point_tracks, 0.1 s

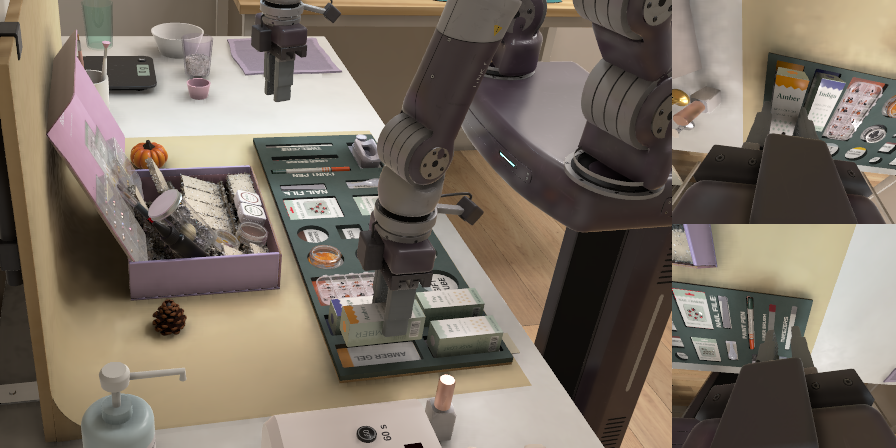R -99 -227 1392, -8 85 52, -53 -48 70, 22. L 65 109 987, -9 84 53, -25 -53 81, 34. Base. Camera 674, 9 -85 -52
0: (280.0, 20.4, 1.329)
1: (282.6, 94.1, 1.377)
2: (270.7, 84.9, 1.407)
10: (401.6, 229.7, 0.924)
11: (381.9, 299.5, 1.009)
12: (395.5, 327.5, 0.965)
base: (0.000, 0.000, 0.000)

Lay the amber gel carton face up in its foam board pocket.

0: (280.2, 20.4, 1.329)
1: (282.8, 94.0, 1.377)
2: (270.9, 84.9, 1.407)
10: (400.9, 238.5, 0.930)
11: (381.3, 308.1, 1.014)
12: (394.2, 334.9, 0.972)
